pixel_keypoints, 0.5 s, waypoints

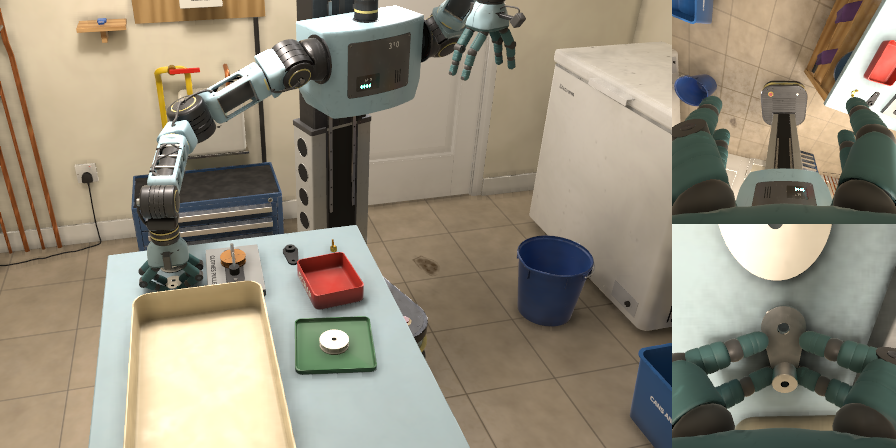R -350 144 1436, 0 86 52, 98 -10 17, 23, tips 19 -20 109, 19 20 109, -19 17 109, -19 -16 108. L 310 -334 1405, 0 86 52, -84 28 -47, 112, tips 19 66 131, 19 -66 131, -19 -66 131, -19 66 131. Base. Camera 859, 0 -86 -52

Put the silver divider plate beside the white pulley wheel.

R331529500325602499350596501t500494502i500507502m500511502r500488502 L651177500 B500500500
